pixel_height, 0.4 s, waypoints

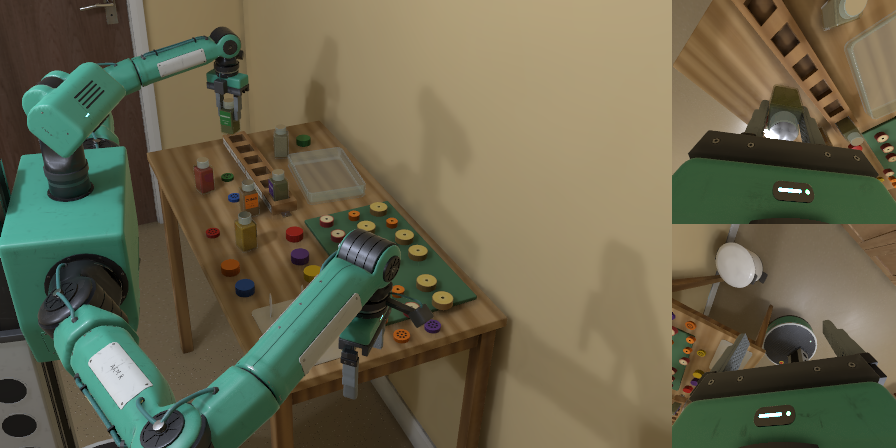R 51 869 909, 0 100 0, -37 0 -93, 110. L -294 967 2020, -1 100 -1, 89 0 -45, 44. Base. Camera 1154, 0 55 83, 100 -1 0

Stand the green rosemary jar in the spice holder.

R363364285500500500500 L234105159501557500488 B500500500
